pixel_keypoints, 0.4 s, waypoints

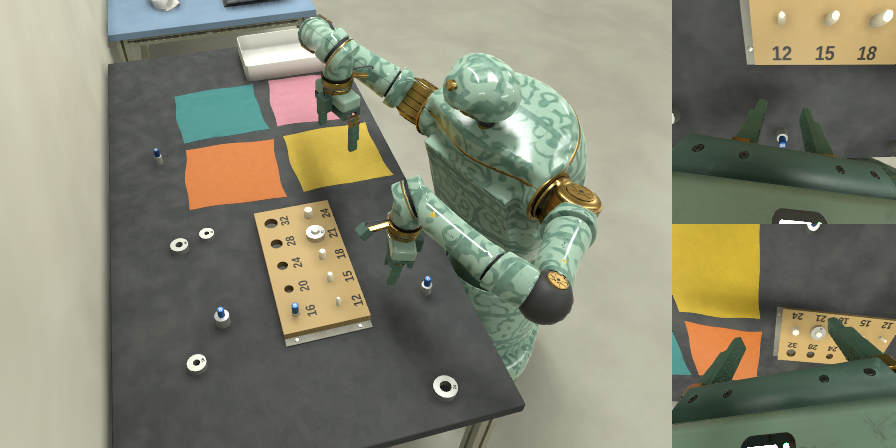R 3 -212 1376, 0 69 72, 57 59 -57, 110. L 116 97 1256, -12 69 72, -3 -72 69, 45. Base. Camera 1078, 0 -69 -72

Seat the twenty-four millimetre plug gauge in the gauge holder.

R500296500485341500517384500 L604498513586538512590573513
